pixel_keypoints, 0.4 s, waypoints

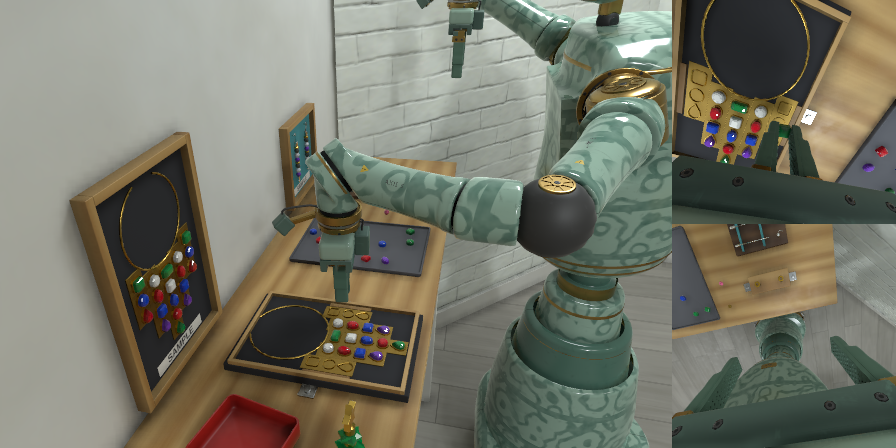R 269 -349 1125, 4 87 49, 25 -48 84, 110. L 11 107 824, 5 87 49, 12 -49 86, 14. Base. Camera 558, -4 -87 -49

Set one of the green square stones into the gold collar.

L476559399484652403479670408 B500500500
